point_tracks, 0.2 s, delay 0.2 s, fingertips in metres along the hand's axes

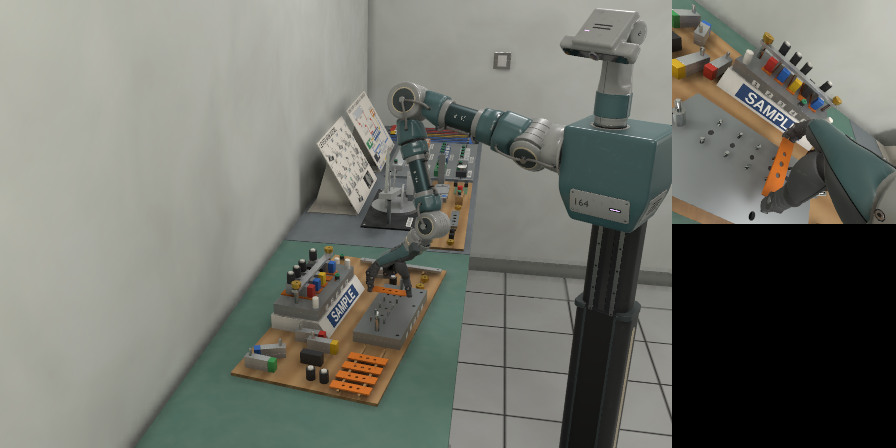R 144 175 1907, 1 92 38, -93 -13 34, 91, tips 15 -6 124, 23 100 125, 7 101 125, -10 42 59, -22 41 53. Base. Camera 959, -1 -93 -38
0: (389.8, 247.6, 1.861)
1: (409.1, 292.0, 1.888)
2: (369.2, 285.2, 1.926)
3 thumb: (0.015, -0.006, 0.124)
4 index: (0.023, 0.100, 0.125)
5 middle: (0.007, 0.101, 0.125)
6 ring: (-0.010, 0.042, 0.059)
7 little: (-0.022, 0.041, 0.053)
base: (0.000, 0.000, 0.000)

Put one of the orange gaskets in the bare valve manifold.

0: (390.6, 249.0, 1.862)
1: (406.8, 293.0, 1.891)
2: (372.3, 287.2, 1.922)
3 thumb: (0.015, 0.000, 0.125)
4 index: (0.024, 0.096, 0.126)
5 middle: (0.006, 0.100, 0.126)
6 ring: (-0.010, 0.041, 0.058)
7 little: (-0.021, 0.040, 0.053)
